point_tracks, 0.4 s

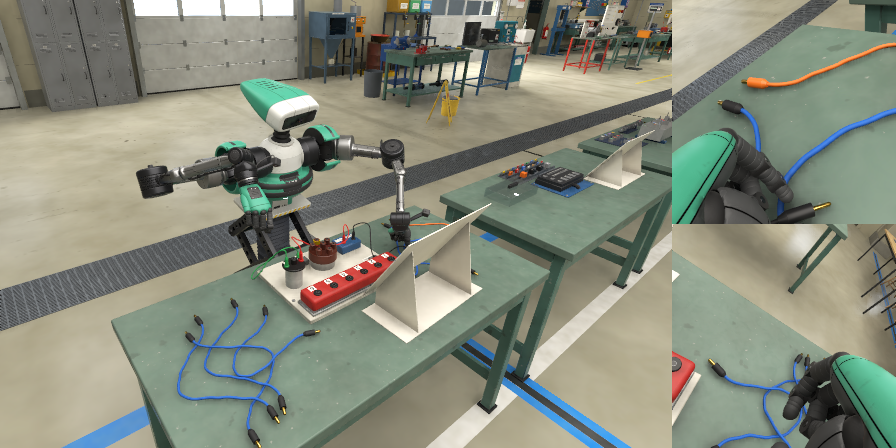R -215 18 1249, -4 87 49, 52 44 -73, 10, tips 17 29 106, 18 64 108, 7 44 74, -10 40 66, -22 39 59. L 290 83 1725, 31 80 51, 16 48 -86, 10, tips 15 -29 124, 15 -64 126, 6 -44 74, -10 -40 66, -21 -39 60. Base. Camera 917, 4 -88 -48
0: (260.1, 192.4, 1.190)
1: (259.9, 226.9, 1.260)
2: (263.9, 231.6, 1.238)
3: (0.017, 0.029, 0.106)
4: (0.018, 0.064, 0.108)
5: (0.007, 0.044, 0.074)
6: (-0.010, 0.040, 0.066)
7: (-0.022, 0.039, 0.059)
10: (399.4, 219.7, 1.664)
11: (407.5, 245.4, 1.712)
12: (405.2, 241.7, 1.738)
13: (0.015, -0.029, 0.124)
14: (0.015, -0.064, 0.126)
15: (0.006, -0.044, 0.074)
16: (-0.010, -0.040, 0.066)
17: (-0.021, -0.039, 0.060)
base: (0.000, 0.000, 0.000)

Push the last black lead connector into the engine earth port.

0: (260.1, 192.3, 1.190)
1: (259.9, 226.9, 1.260)
2: (263.9, 231.5, 1.238)
3: (0.017, 0.030, 0.107)
4: (0.018, 0.065, 0.107)
5: (0.007, 0.044, 0.075)
7: (-0.021, 0.039, 0.059)
10: (399.2, 221.9, 1.669)
11: (407.3, 247.6, 1.717)
12: (405.1, 243.8, 1.742)
16: (-0.010, -0.040, 0.067)
17: (-0.021, -0.039, 0.059)
